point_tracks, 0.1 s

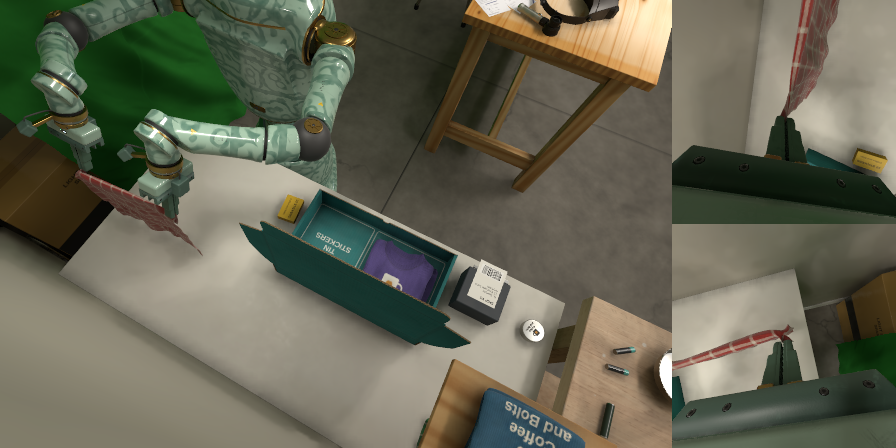R -605 -144 924, -22 68 70, -88 -45 16, 2. L -376 -30 878, -20 68 70, 42 -58 69, 2. Base. Camera 1864, 2 -39 -92
0: (70.7, 120.2, 0.839)
1: (87.6, 165.2, 0.922)
2: (80.6, 161.5, 0.926)
10: (165.1, 169.0, 0.794)
11: (174.1, 207.4, 0.885)
12: (167.2, 212.7, 0.870)
base: (0.000, 0.000, 0.000)

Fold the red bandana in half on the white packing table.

0: (71.6, 120.6, 0.841)
1: (88.7, 165.8, 0.924)
2: (80.9, 161.5, 0.928)
10: (166.0, 169.2, 0.797)
11: (174.3, 207.8, 0.887)
12: (168.1, 212.6, 0.873)
